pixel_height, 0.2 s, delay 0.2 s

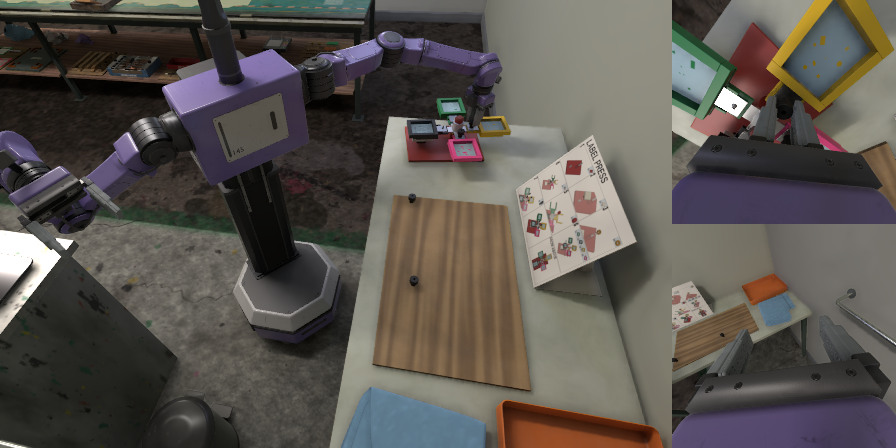R -457 490 409, 76 36 -54, -57 -3 -82, 94. L 470 874 1199, 0 100 0, 49 0 -87, 23. Base. Camera 986, -4 77 63, 100 5 0

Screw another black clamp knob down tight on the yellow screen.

R088229495 L472119111500539500490 B500500500
